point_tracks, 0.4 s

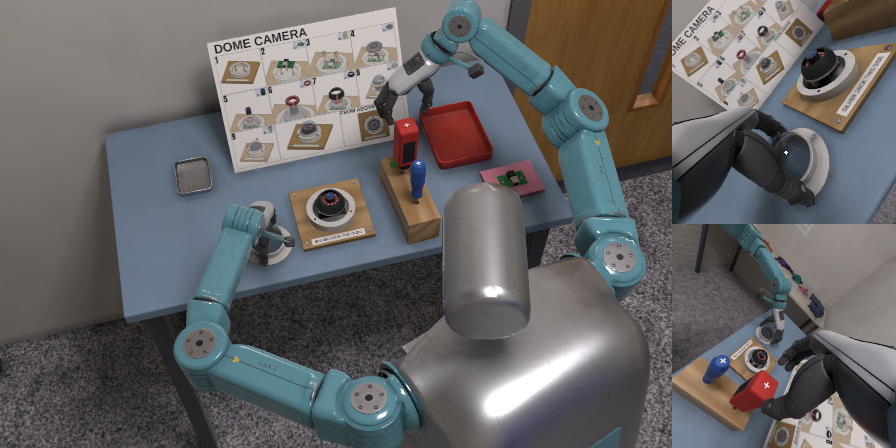R 140 -221 1672, 3 59 81, -96 24 -13, 56, tips 15 11 124, 23 82 126, 7 82 125. L -147 33 1790, 3 59 81, -5 81 -59, 90, tips 15 6 125, 24 -99 126, 6 -99 126. Base. Camera 1487, -4 -59 -81
0: (407.7, 67.1, 1.575)
1: (423.6, 107.4, 1.678)
2: (387.2, 115.9, 1.667)
3: (0.015, 0.011, 0.124)
4: (0.023, 0.082, 0.126)
5: (0.007, 0.082, 0.125)
10: (259.7, 204.1, 1.694)
11: (263.2, 260.0, 1.758)
12: (268.0, 217.7, 1.823)
13: (0.015, 0.006, 0.125)
14: (0.024, -0.099, 0.126)
15: (0.006, -0.099, 0.126)
base: (0.000, 0.000, 0.000)

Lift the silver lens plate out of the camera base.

0: (407.7, 67.2, 1.575)
1: (423.7, 107.4, 1.678)
2: (387.2, 116.0, 1.667)
3: (0.015, 0.010, 0.124)
10: (258.5, 191.8, 1.663)
11: (262.1, 249.0, 1.727)
12: (267.1, 206.6, 1.792)
15: (0.006, -0.099, 0.125)
